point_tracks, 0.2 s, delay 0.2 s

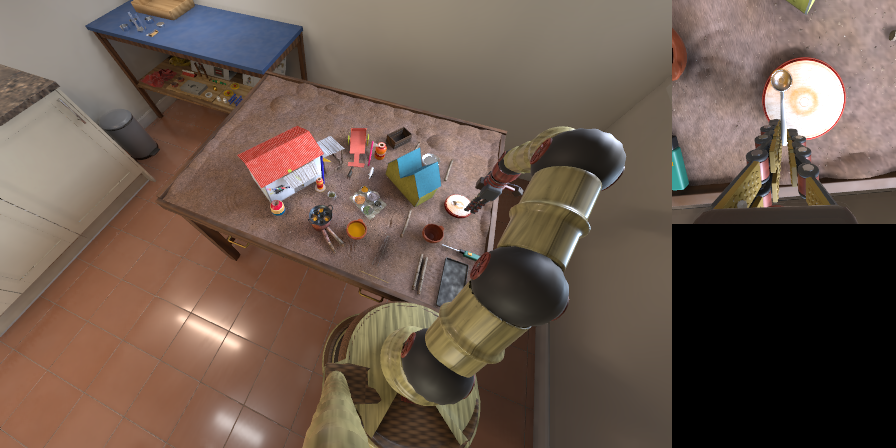R 564 -69 1008, 1 46 89, 42 -81 41, 7. Base. Head 4 62. Camera 934, 0 -46 -89
0: (486.4, 189.7, 0.901)
1: (470.1, 208.9, 1.003)
2: (471.3, 203.9, 1.014)
base: (0.000, 0.000, 0.000)
head: (0.074, 1.082)

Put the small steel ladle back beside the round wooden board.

0: (485.8, 189.5, 0.902)
1: (469.7, 208.1, 1.004)
2: (470.6, 204.3, 1.013)
head: (0.073, 1.080)
